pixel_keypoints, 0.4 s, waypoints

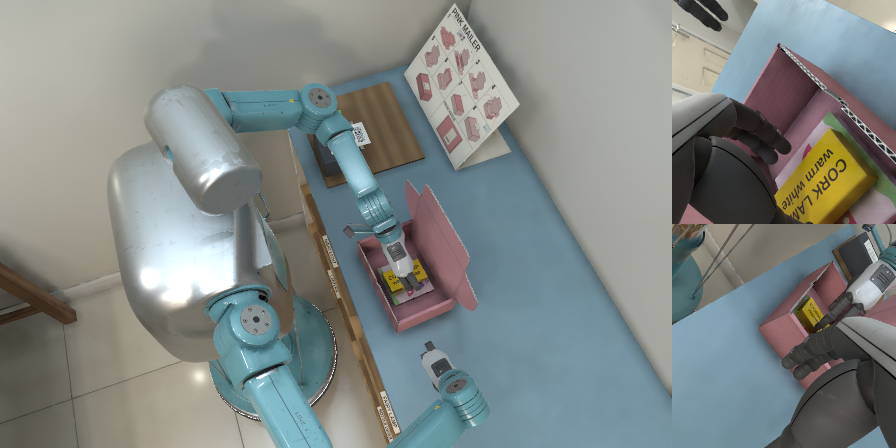R 228 332 1182, 28 46 84, -40 -74 54, 93, tips 15 -8 124, 21 101 125, 4 101 125. L 173 120 1377, 28 34 90, -39 -81 43, 69, tips 15 -4 124, 21 -88 125, 4 -89 126. Base. Camera 1354, -4 -44 -90

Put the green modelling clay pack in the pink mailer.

R596707501616760502591694499t500500500i500500500m500500500 L556505454549506460572552461t500500500i500498500m500500500 B499500500
